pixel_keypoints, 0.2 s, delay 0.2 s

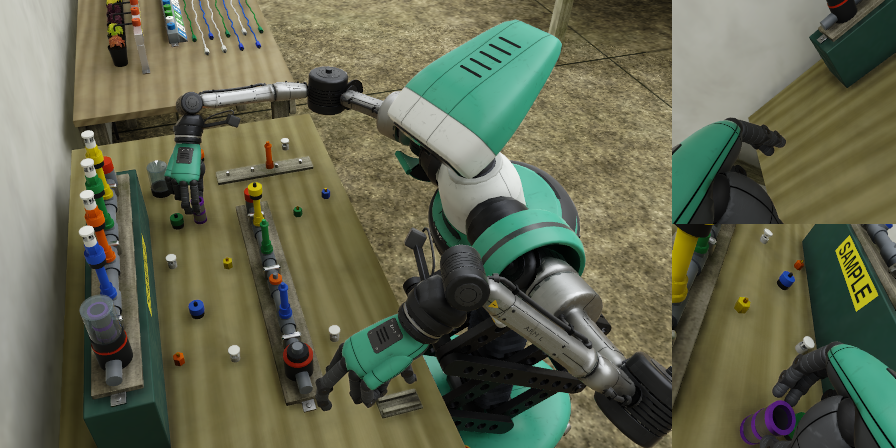R -319 -49 1479, 0 77 64, -7 64 -77, 35, tips 15 21 124, 23 72 125, 6 71 125, -10 40 66, -21 39 59. L 42 215 853, 1 75 67, 96 -18 19, 96, tips 15 12 123, 24 -105 124, 6 -106 125, -10 -40 66, -21 -39 59. Base. Camera 1001, -1 -75 -67

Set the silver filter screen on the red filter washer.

R353404502364460498359477505t500506500i500492500m500492500l500500500 L533654500t500500500i499500500m500500500r500500500l500500500 B500500500
